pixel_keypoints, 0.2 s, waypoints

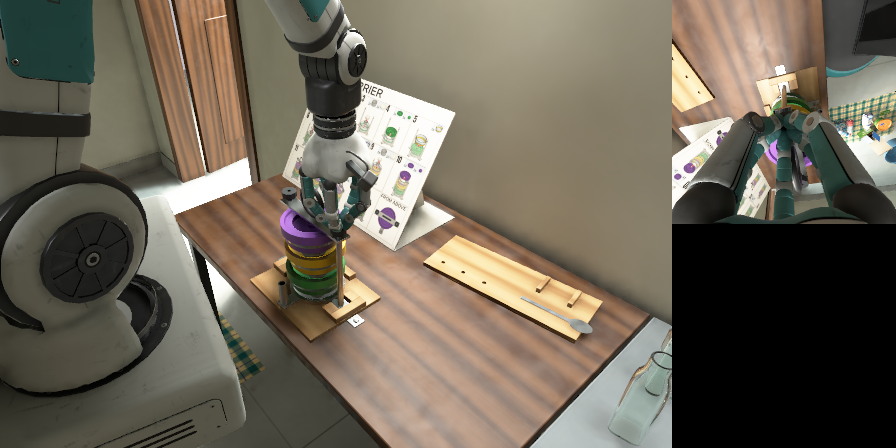R 3 -9 756, 3 82 58, -87 -26 41, 8, tips 0 -13 148, 11 -4 147, 7 9 147, -6 9 147, -11 -4 147. Base. Camera 1384, -3 -82 -57

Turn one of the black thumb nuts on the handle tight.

R499392504505499500498488506t500501499i499502499m498499500r501499500l501500500 B500500500
